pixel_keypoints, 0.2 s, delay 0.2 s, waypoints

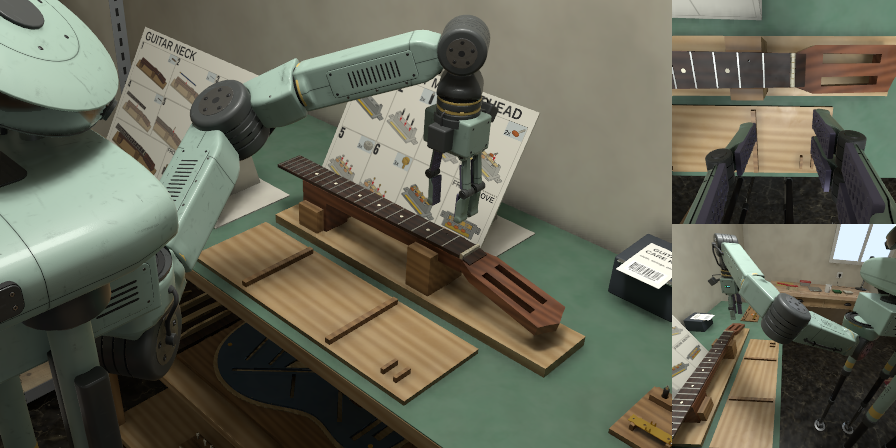R 174 -36 1288, -1 85 52, 69 38 -61, 50. Base. Camera 1718, 0 -85 -52

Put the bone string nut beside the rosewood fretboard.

done
